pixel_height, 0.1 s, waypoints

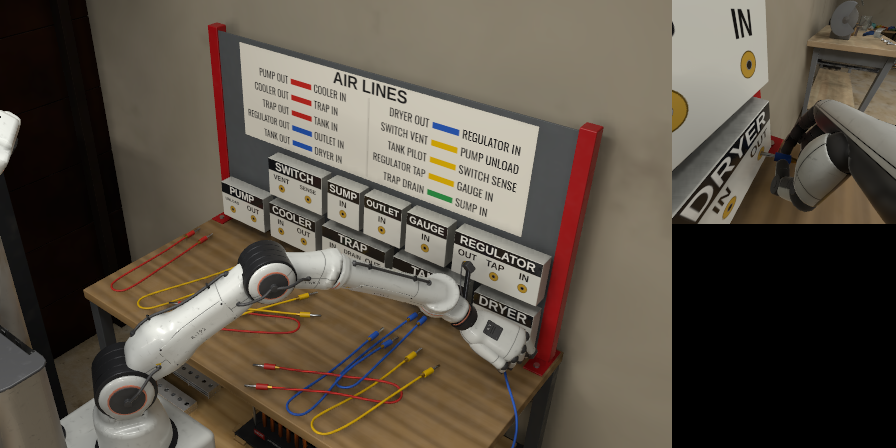R 425 1197 1335, 30 86 42, 82 0 -57, 0, tips 25 50 154, 26 79 156, 9 64 89, -15 60 80, -31 60 73. Base. Camera 1251, 0 53 85, 100 0 0

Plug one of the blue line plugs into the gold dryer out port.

R508351053500499501499t502514494i502486493m500500500r500500500l501499500 B500500500
